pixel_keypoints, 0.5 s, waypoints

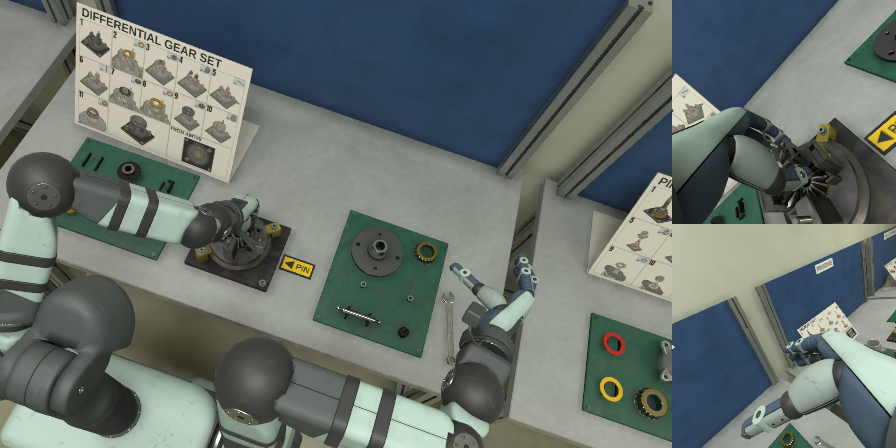R 215 57 742, -21 -69 70, 98 -10 20, 81, tips 13 -10 103, 18 89 104, 3 90 105, -11 90 102. L -183 2 1130, -4 46 88, -30 84 -45, 21, tips 15 -16 104, 13 -61 105, 6 -37 53, -8 -36 46. Base. Camera 2039, 13 -43 -89

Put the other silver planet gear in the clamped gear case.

R690665500617565500683553500 L400461521411513520415498514t501482496i502516496m500500500r500500500 B500500500
